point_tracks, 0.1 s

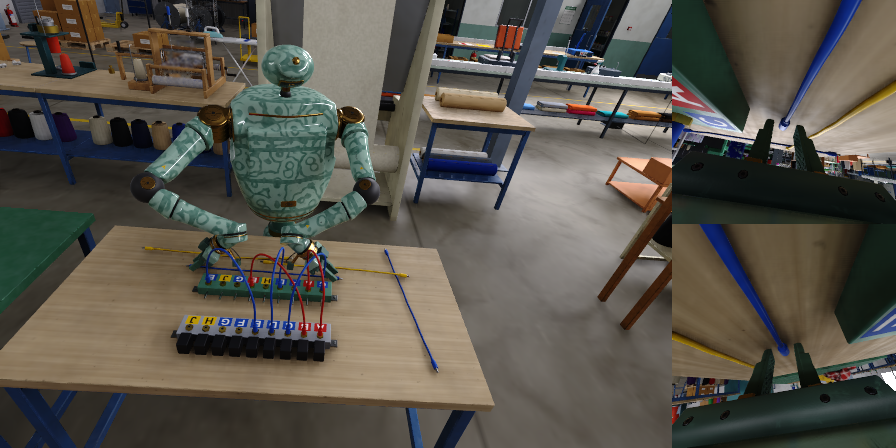R -491 139 1239, -77 53 37, -1 56 -83, 28. L -8 178 1253, 65 66 38, 7 -55 83, 28. Base. Camera 870, 9 -82 -56
0: (216.5, 245.5, 1.195)
1: (196.6, 258.3, 1.259)
2: (191.9, 267.4, 1.219)
10: (309.6, 252.3, 1.207)
11: (333.1, 269.0, 1.273)
12: (332.1, 278.3, 1.233)
base: (0.000, 0.000, 0.000)

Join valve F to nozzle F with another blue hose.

0: (216.7, 246.8, 1.199)
1: (196.9, 259.5, 1.263)
2: (192.2, 268.6, 1.222)
10: (309.5, 253.5, 1.210)
11: (332.9, 270.2, 1.276)
12: (331.8, 279.4, 1.236)
